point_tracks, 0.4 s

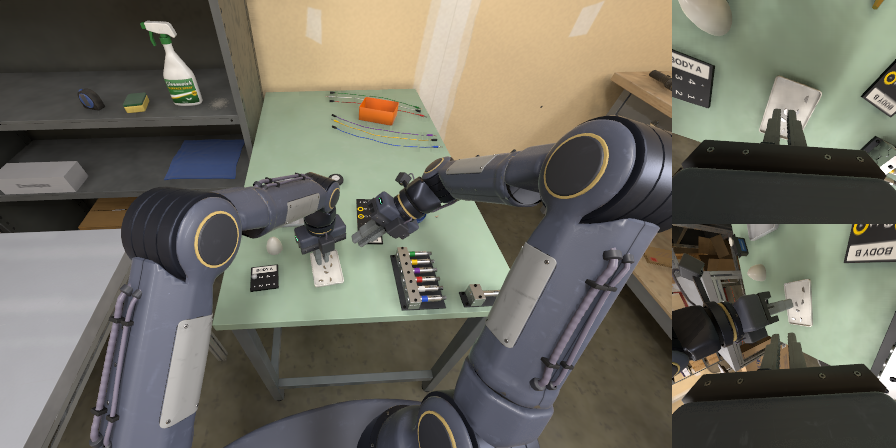R 55 34 689, -70 53 48, 71 42 57, 11. L -35 87 769, 0 67 74, 91 -32 28, 9. Base. Camera 669, 0 -67 -74
0: (401.5, 208.8, 0.632)
1: (354.5, 235.4, 0.680)
2: (363.5, 240.7, 0.698)
10: (319.2, 225.8, 0.680)
11: (326.3, 255.3, 0.773)
12: (315.8, 259.2, 0.765)
base: (0.000, 0.000, 0.000)

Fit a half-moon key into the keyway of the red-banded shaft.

0: (401.6, 208.8, 0.632)
1: (354.6, 235.4, 0.680)
2: (363.6, 240.7, 0.698)
10: (319.5, 227.9, 0.688)
11: (326.4, 256.7, 0.781)
12: (316.1, 261.1, 0.772)
base: (0.000, 0.000, 0.001)
